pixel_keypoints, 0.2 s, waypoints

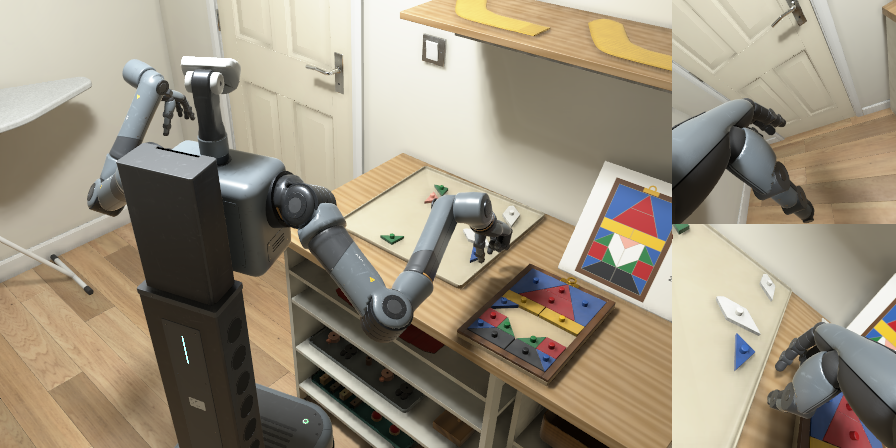R 390 77 1690, 2 83 56, 77 -37 52, 15, tips 17 24 124, 25 68 125, 6 44 74, -13 40 67. L -483 -307 2009, 3 82 57, -42 53 -74, 96, tips 17 13 122, 29 -106 123, 6 -107 125, -18 -107 121. Base. Camera 1105, -3 -82 -57

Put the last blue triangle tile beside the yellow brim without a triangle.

R648473528637533527649525527t500500500i500500500m500500500r500500500 L336294500 B500500500
